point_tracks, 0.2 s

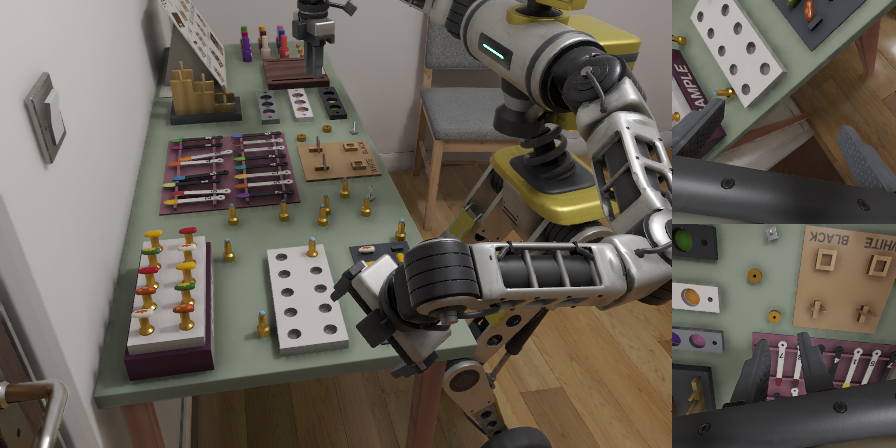R -51 -353 1295, -2 82 57, 49 51 -71, 27. L 43 133 706, -26 40 88, 62 76 -16, 110. Base. Camera 636, 1 -82 -57
0: (312.3, 15.2, 1.226)
1: (308.0, 65.9, 1.312)
2: (317.5, 72.4, 1.278)
10: (404.5, 302.9, 0.601)
11: (402.6, 371.5, 0.695)
12: (336.6, 288.9, 0.717)
base: (0.000, 0.000, 0.000)

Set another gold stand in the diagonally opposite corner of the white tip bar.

0: (312.3, 15.3, 1.226)
1: (307.9, 66.0, 1.312)
2: (317.5, 72.5, 1.278)
10: (363.9, 289.8, 0.624)
11: (372.3, 362.8, 0.712)
12: (306.7, 285.0, 0.741)
